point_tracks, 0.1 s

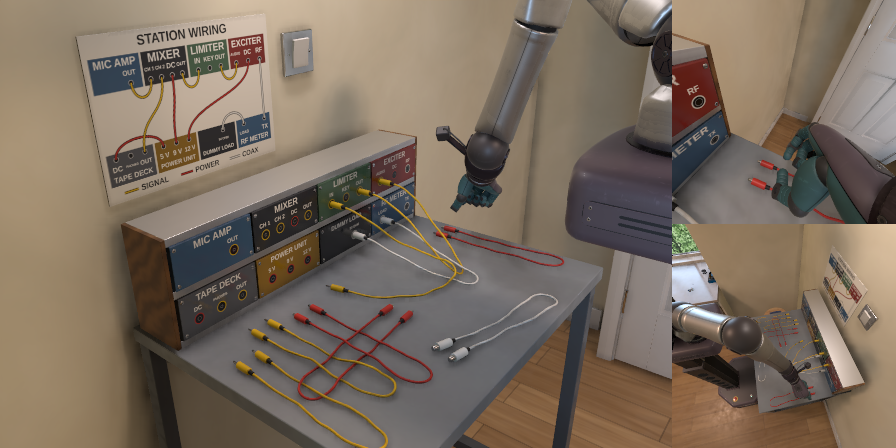R 272 -35 1336, -32 73 60, 60 -34 73, 6, tips 17 32 106, 18 62 108, 7 44 74, -10 40 66, -21 39 60. Base. Camera 594, -3 -91 -41
0: (483.8, 164.2, 1.264)
1: (455.7, 208.9, 1.327)
2: (460.8, 205.2, 1.345)
3: (0.017, 0.032, 0.106)
4: (0.018, 0.062, 0.108)
5: (0.007, 0.044, 0.074)
6: (-0.010, 0.040, 0.066)
7: (-0.021, 0.039, 0.060)
base: (0.000, 0.000, 0.000)

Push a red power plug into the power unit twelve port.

0: (489.5, 182.1, 1.288)
1: (460.9, 224.5, 1.352)
2: (466.0, 220.7, 1.371)
4: (0.018, 0.063, 0.107)
5: (0.007, 0.044, 0.075)
6: (-0.010, 0.041, 0.066)
7: (-0.021, 0.039, 0.059)
